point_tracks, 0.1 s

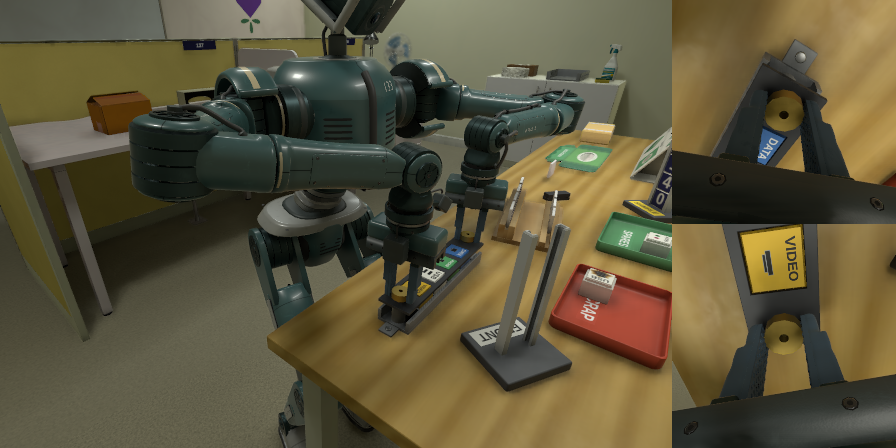R 105 108 616, 0 89 45, 82 26 -51, 28. L 275 22 791, 0 89 45, 92 18 -36, 28. Base. Camera 1266, 0 -89 -45
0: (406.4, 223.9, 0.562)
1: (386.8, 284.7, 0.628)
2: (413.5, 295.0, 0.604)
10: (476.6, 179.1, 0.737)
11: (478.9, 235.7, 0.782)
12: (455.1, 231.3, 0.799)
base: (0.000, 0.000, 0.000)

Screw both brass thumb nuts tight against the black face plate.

0: (406.2, 224.5, 0.562)
1: (396.0, 286.9, 0.624)
2: (403.7, 293.6, 0.608)
10: (476.7, 179.0, 0.737)
11: (471.2, 235.2, 0.784)
12: (462.6, 231.7, 0.798)
